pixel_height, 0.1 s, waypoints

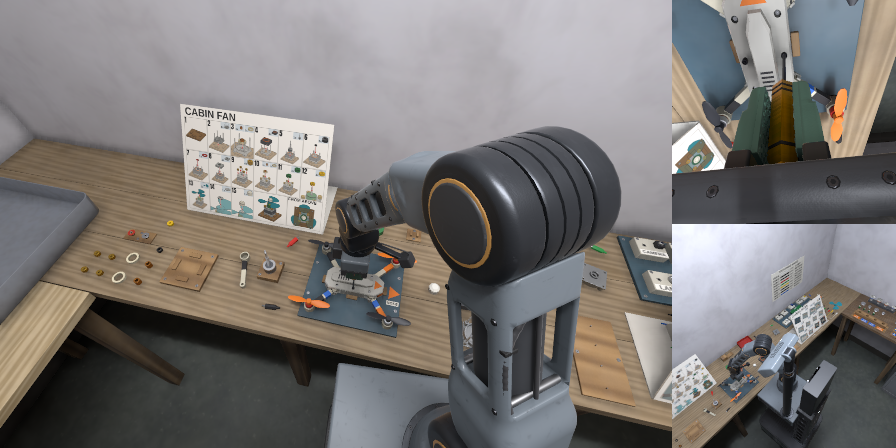R 42 623 360, 0 100 0, -16 0 -99, 17. Base. Head 8 52. Camera 748, 0 79 62, 100 0 0

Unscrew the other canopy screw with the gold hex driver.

R354269124500397500483 B500500500 E498500
